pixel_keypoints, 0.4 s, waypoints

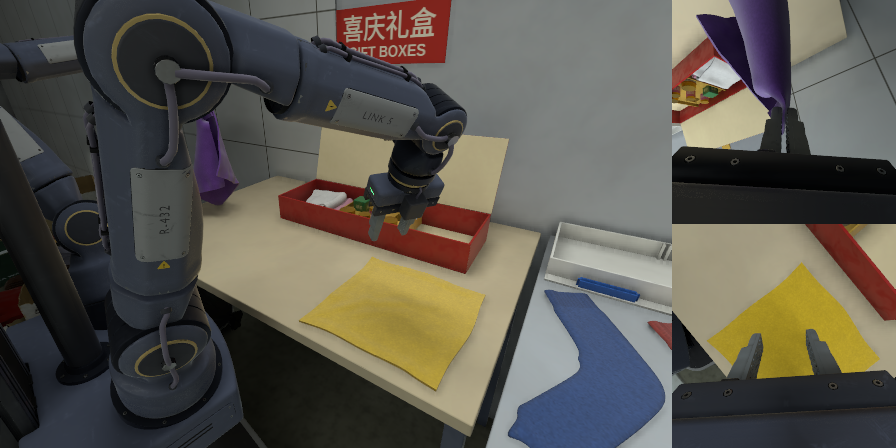R 94 10 598, -12 65 75, 94 -17 30, 48. L -383 -326 952, 61 42 67, -34 -62 70, 5. Base. Camera 433, -3 -90 -44

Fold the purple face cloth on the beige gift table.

R570432500534512500568502500 L320301461362342469363345477 B500500500
